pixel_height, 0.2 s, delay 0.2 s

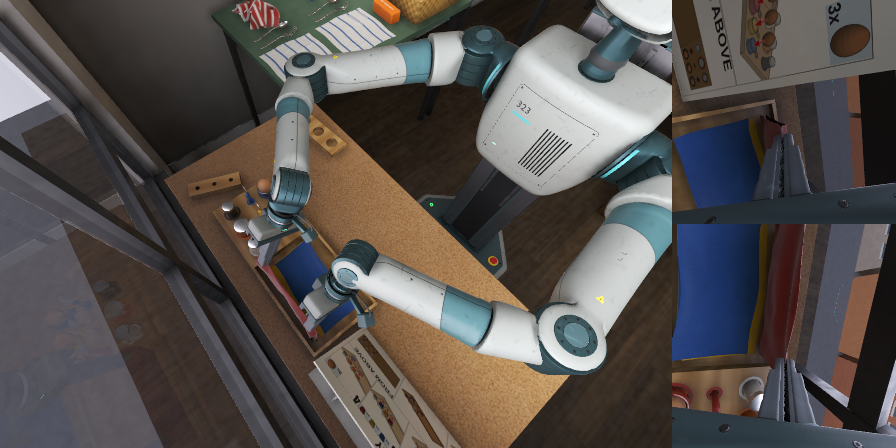R -189 761 255, -37 88 -29, -69 -47 -54, 2. L -62 762 95, -37 88 -29, -69 -47 -55, 2. Base. Camera 892, 0 91 42, 100 1 0

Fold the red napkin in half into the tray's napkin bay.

R272256111500500500501 L319318110500500500501 B500500500
